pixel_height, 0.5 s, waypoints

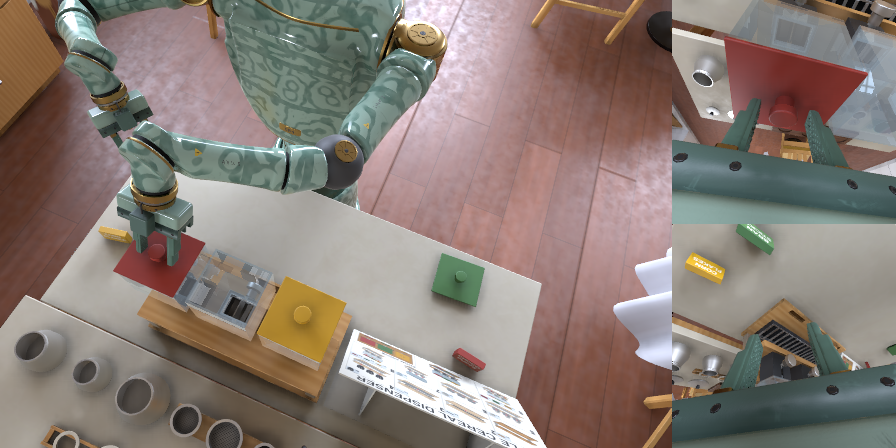R -366 891 584, 24 91 -34, 81 1 59, 50. L -259 782 305, -15 91 -39, 93 -1 -38, 50. Base. Camera 1153, 6 90 43, 100 -7 0

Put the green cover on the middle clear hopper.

R141150262 L184236406500496500500 B500500500
